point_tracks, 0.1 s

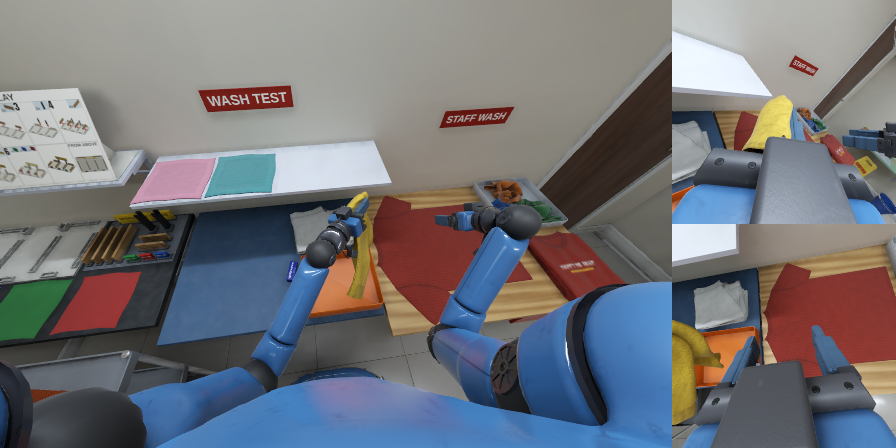R 359 -19 695, -12 -7 99, 98 -14 11, 76. L 83 -63 686, 54 -63 56, 80 17 -57, 8. Base. Head -6 52. Camera 1762, 0 -62 -78
0: (480.0, 218.9, 0.576)
1: (436.2, 219.1, 0.690)
2: (465.1, 214.8, 0.700)
10: (341.6, 227.3, 0.618)
11: (366.2, 202.9, 0.678)
12: (358.2, 201.8, 0.694)
base: (0.000, 0.000, 0.000)
head: (-0.106, 0.905)

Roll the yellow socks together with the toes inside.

0: (478.4, 217.5, 0.582)
1: (435.2, 218.1, 0.696)
2: (463.8, 213.9, 0.706)
10: (341.3, 226.1, 0.624)
11: (364.6, 201.9, 0.686)
12: (359.0, 201.2, 0.697)
base: (0.004, 0.000, 0.001)
head: (-0.105, 0.908)
